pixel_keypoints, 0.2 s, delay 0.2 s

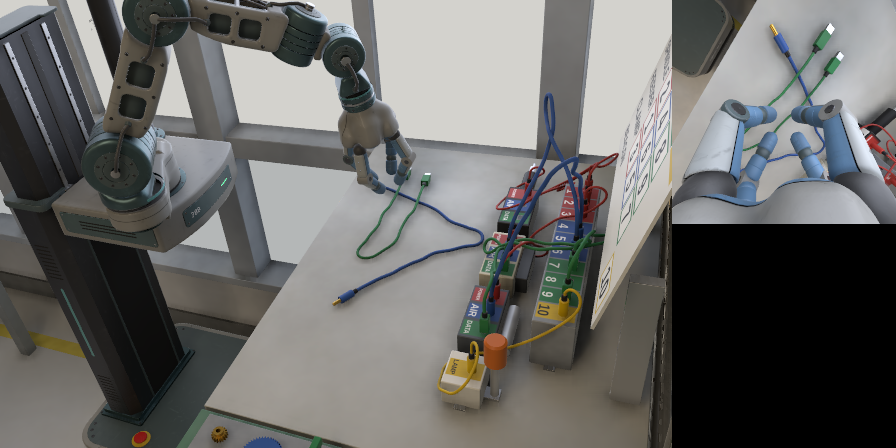R 90 -88 1262, 31 73 60, 85 7 -53, 34, tips 0 -26 158, 26 0 158, 0 26 157, -26 0 158. Base. Camera 1634, -12 -80 -59

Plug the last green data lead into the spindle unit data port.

R536324522543401524563409518t500500500i500500500m500500501r500500500 B500500500
